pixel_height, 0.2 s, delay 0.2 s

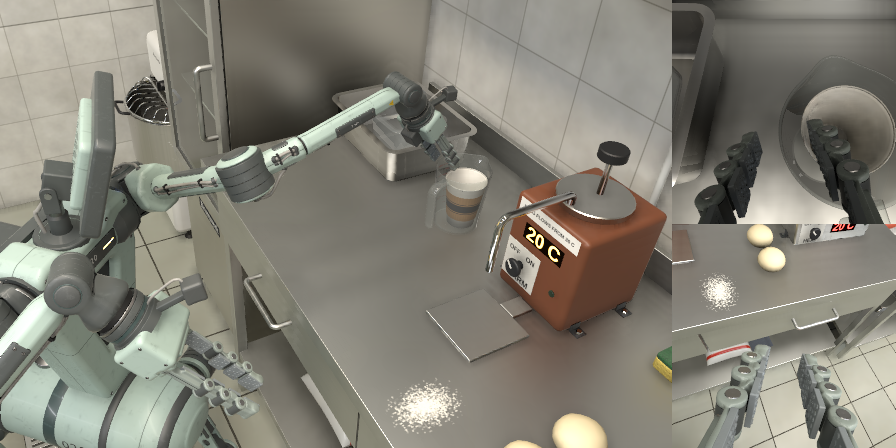R -92 666 507, 71 70 -2, -4 1 -100, 28. L 257 773 1219, 46 82 34, 66 -7 -75, 44. Camera 918, 2 62 78, 100 -3 0

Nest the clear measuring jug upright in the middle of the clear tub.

L442156145500500500461
